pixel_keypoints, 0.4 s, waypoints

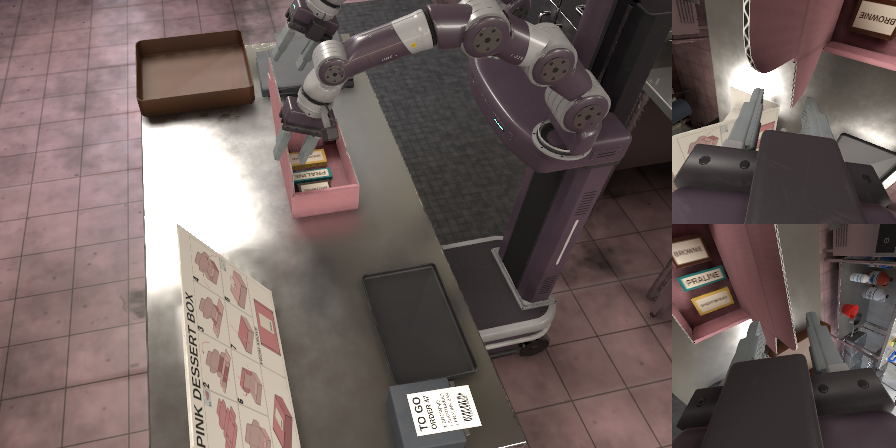R -99 -351 1280, -53 63 57, -82 -22 -53, 48. L -93 -143 1237, -38 66 65, 90 11 42, 44. Base. Camera 1086, 1 -65 -76

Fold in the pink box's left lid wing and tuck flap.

R480184501465261501438244501 L474327501468399502437391500 B500499500
